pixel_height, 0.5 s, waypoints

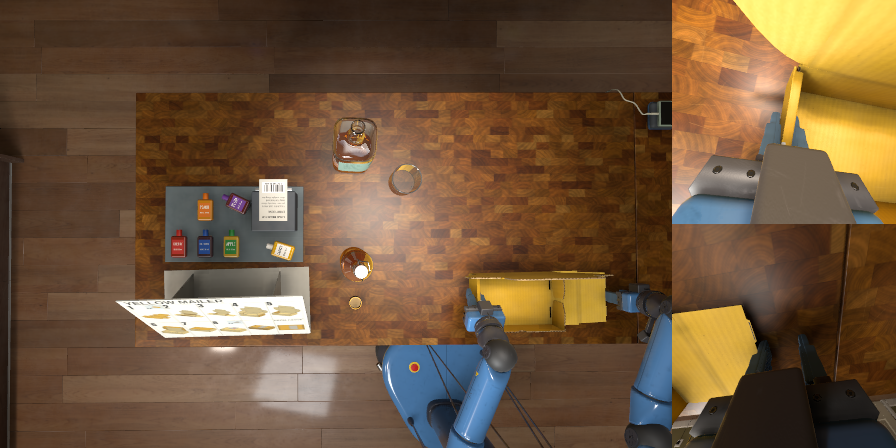R 822 1162 -188, 1 100 0, 100 -1 4, 40. L 405 1150 -183, 2 86 51, 100 -5 3, 13. Base. Camera 1175, 1 100 2, 100 -1 0

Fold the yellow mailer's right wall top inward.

R609296033498501552500 L472293020502499505495 B500500500
